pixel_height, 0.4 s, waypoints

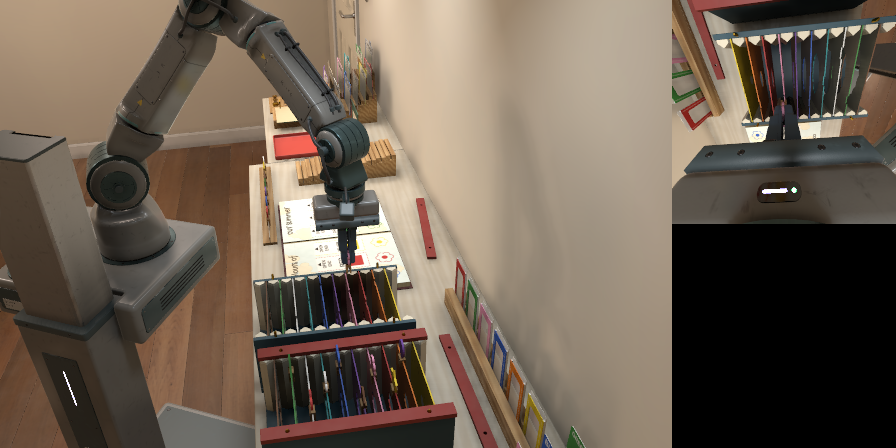R -12 639 939, -1 100 1, -99 0 -12, 2. Base. Camera 847, -3 52 85, 100 5 0

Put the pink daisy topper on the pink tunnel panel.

R347257206500500500498 B500500500
